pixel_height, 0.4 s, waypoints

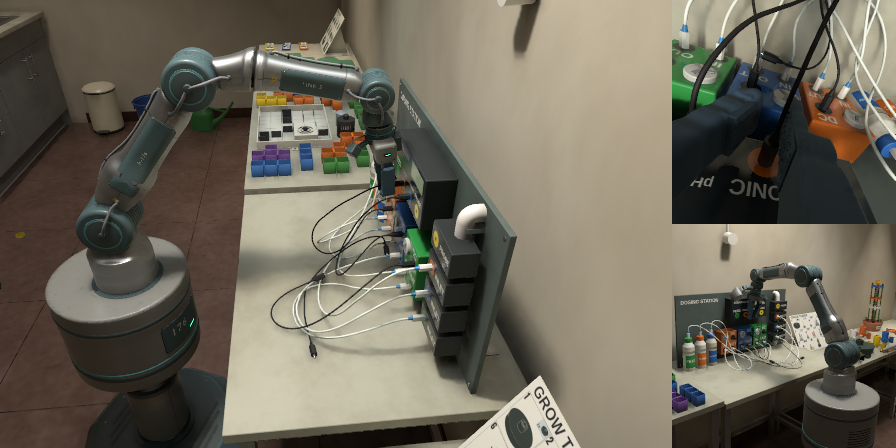R 122 584 1030, 15 98 11, -16 -8 98, 20. Base. Camera 849, 0 56 83, 100 -1 0

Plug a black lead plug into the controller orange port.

R383182274500500500499 B500500500
